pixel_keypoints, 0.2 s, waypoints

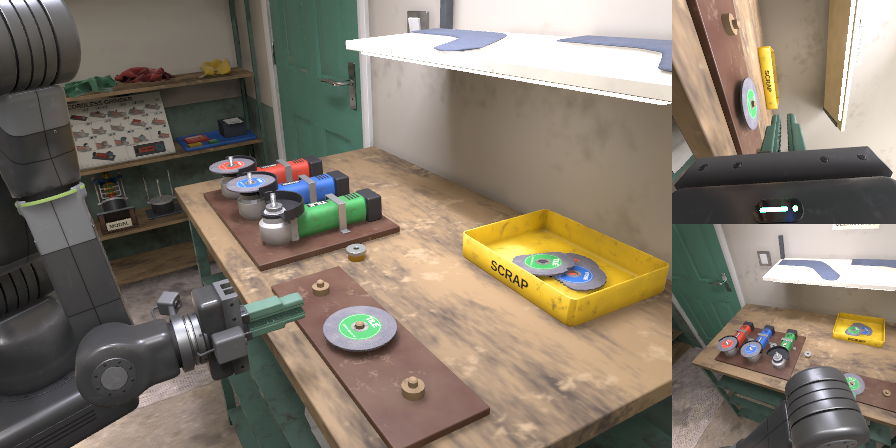R -54 109 689, 90 -24 37, -6 -91 -42, 8. Base. Camera 474, -7 -91 -42

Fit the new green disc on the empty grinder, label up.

R374665506464651514464619513 B500500500
